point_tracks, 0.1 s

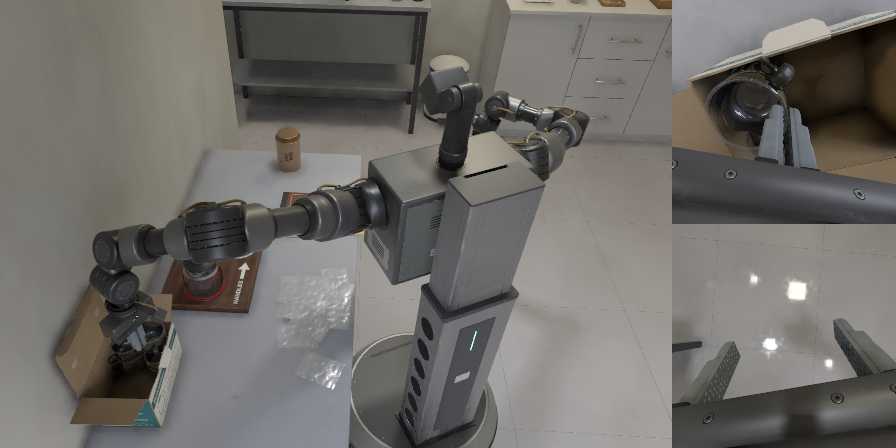R 513 -265 2033, 1 35 94, 97 -23 8, 96. L -450 271 1237, -1 74 67, -50 58 -64, 5. Base. Camera 1175, 1 -74 -67
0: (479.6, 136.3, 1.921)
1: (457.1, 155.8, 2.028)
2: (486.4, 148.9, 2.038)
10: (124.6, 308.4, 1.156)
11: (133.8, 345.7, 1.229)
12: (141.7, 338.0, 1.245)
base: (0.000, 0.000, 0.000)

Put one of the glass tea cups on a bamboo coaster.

0: (479.6, 136.3, 1.921)
1: (457.1, 155.8, 2.029)
2: (486.5, 148.9, 2.038)
10: (115.6, 290.9, 1.114)
11: (126.5, 329.4, 1.189)
12: (133.5, 323.2, 1.201)
base: (0.000, 0.000, -0.001)
